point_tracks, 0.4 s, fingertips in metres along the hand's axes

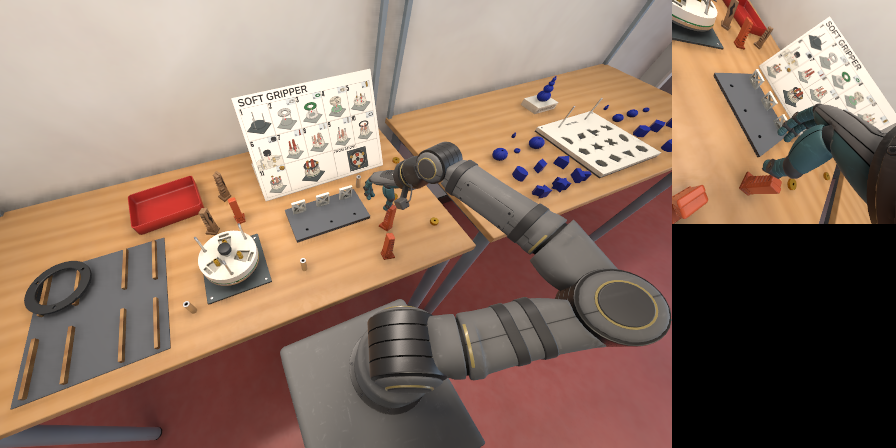R 106 -58 705, -1 59 81, -68 -59 42, 39, tips 13 14 105, 18 65 105, 4 65 106. Base. Camera 663, 0 -59 -80
0: (384.1, 163.9, 0.608)
1: (385.9, 206.5, 0.693)
2: (368.5, 193.5, 0.718)
3 thumb: (0.013, 0.014, 0.105)
4 index: (0.018, 0.065, 0.105)
5 middle: (0.004, 0.065, 0.106)
base: (0.000, 0.000, 0.000)

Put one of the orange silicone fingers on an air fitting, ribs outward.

0: (402.1, 161.2, 0.620)
1: (401.6, 203.9, 0.703)
2: (384.6, 190.7, 0.730)
